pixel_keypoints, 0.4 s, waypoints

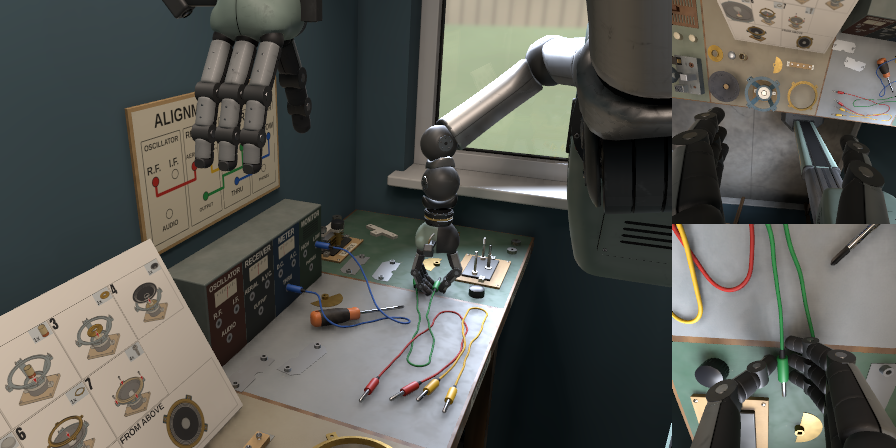R 216 132 1315, 1 93 37, -96 -10 27, 11, tips 0 -17 145, 23 11 146, 0 12 147, -23 11 147. L -63 -85 564, 0 93 37, 36 -34 87, 126, tips 0 76 145, 23 -74 147, 0 -74 147, -23 -74 147. Base. Camera 622, 0 -93 -37

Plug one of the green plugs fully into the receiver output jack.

R600515501601592503592589500t500514494i500497498m500494497r500495497 L425160502463341501391391502 B500500500
